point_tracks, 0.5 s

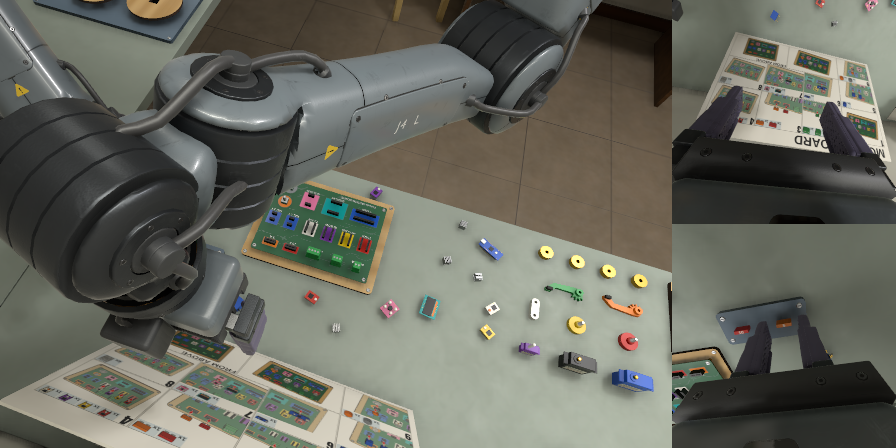R -279 27 704, -8 44 89, -95 -29 6, 34. L -123 82 372, -8 45 89, 95 30 -6, 94. Base. Camera 703, 8 -45 -89
0: (144.4, 204.4, 0.597)
1: (182.8, 243.9, 0.703)
2: (152.7, 234.3, 0.706)
10: (154.4, 269.4, 0.265)
11: (256.6, 337.1, 0.368)
12: (135.8, 296.8, 0.375)
base: (0.000, 0.000, 0.000)

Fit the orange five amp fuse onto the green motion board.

0: (148.0, 209.6, 0.611)
1: (185.0, 247.6, 0.716)
2: (155.5, 238.2, 0.720)
10: (154.4, 269.3, 0.265)
11: (256.6, 336.9, 0.368)
12: (135.8, 296.7, 0.375)
